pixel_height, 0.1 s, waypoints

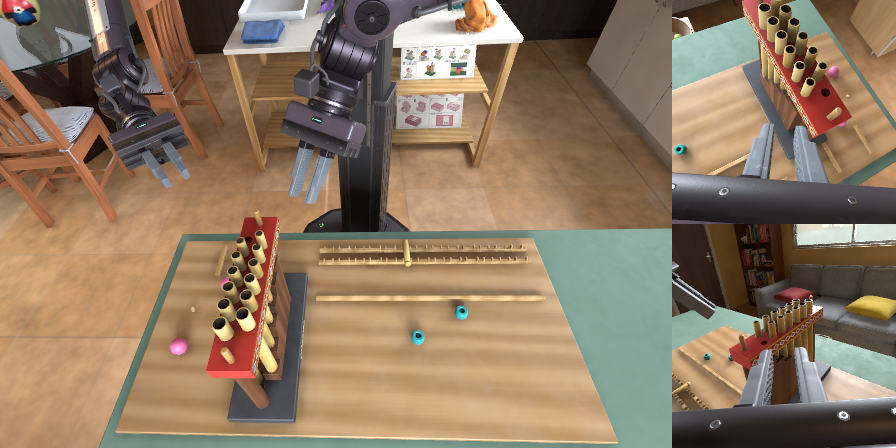R -284 374 439, 61 17 -78, -79 0 -62, 20. L -68 375 388, -36 78 -52, -84 -3 54, 19. Base. Camera 662, -4 76 65, 100 5 0

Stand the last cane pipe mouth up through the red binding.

R173174288500500500500 L362197219509473496500 B500500500
